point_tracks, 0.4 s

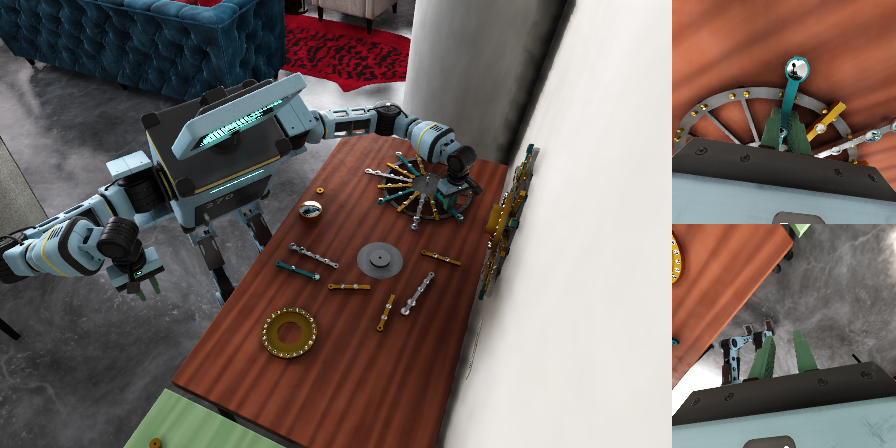R -469 171 1089, 0 68 74, -82 42 -38, 26. L 400 -66 1529, 0 67 74, -89 34 -30, 11. Base. Camera 1120, 0 -67 -74
0: (131.6, 262.0, 1.001)
1: (157.2, 286.7, 1.098)
2: (139.2, 295.6, 1.080)
10: (455.2, 179.1, 1.440)
11: (444.7, 205.8, 1.525)
12: (451.9, 203.0, 1.534)
base: (0.000, 0.000, 0.000)

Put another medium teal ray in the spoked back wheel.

10: (454.7, 180.7, 1.445)
11: (442.6, 208.0, 1.527)
12: (453.3, 203.8, 1.541)
